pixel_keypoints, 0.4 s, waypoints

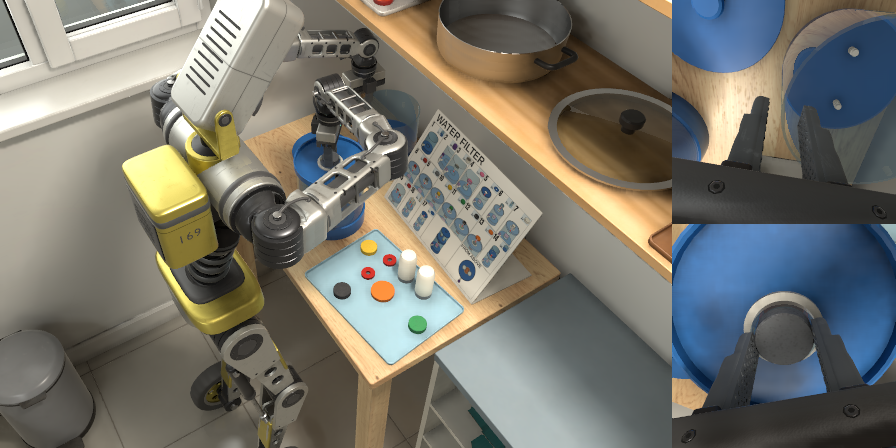R -14 -175 1688, 0 66 75, -19 74 -65, 43. L 76 -335 1889, 0 66 75, 89 -35 30, 25. Base. Camera 2134, 0 -66 -75

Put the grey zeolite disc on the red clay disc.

R493342500496382502491411498 L527271500 B500500500
